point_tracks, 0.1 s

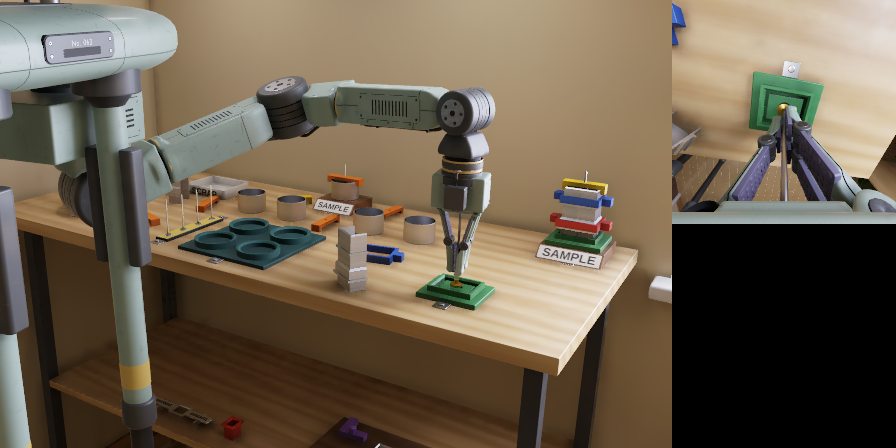R 196 61 1209, -1 95 30, 93 12 -36, 2. Base. Camera 483, 1 -95 -30
0: (459.8, 189.3, 1.172)
1: (448.9, 259.7, 1.213)
2: (462.4, 261.6, 1.205)
base: (0.000, 0.000, 0.000)

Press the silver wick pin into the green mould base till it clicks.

0: (459.8, 195.2, 1.176)
1: (449.2, 265.5, 1.215)
2: (461.3, 267.3, 1.208)
